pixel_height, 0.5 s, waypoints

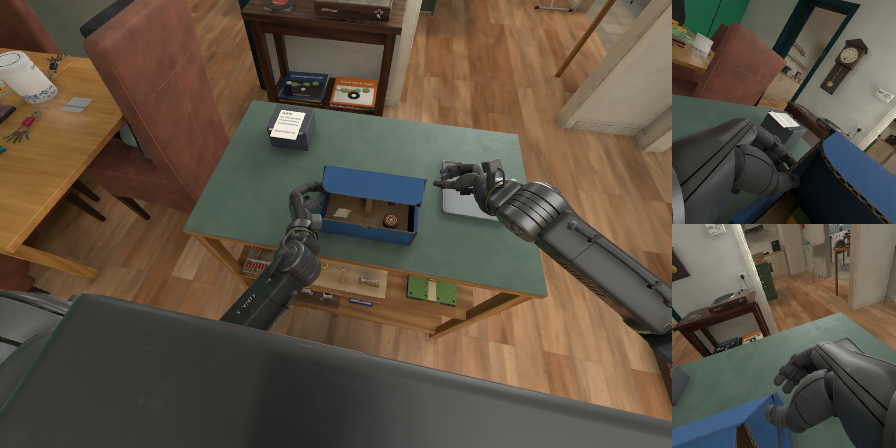R 225 456 371, -68 60 42, 63 17 76, 22, tips 13 22 105, 20 57 105, 5 57 105, -8 33 55, -18 33 50. L -34 507 381, 62 27 74, 76 0 -65, 2, tips 13 -32 105, 20 -47 105, 5 -46 106, -8 -35 49, -18 -34 44. Base. Camera 629, 0 87 50, 100 0 0

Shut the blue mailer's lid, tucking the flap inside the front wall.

R416161168472462495501t500499500i500500500m500500500r500500500l500500499 L321189121500500500498t500493498i500503499m500506497r500500500l500500500 B500500500
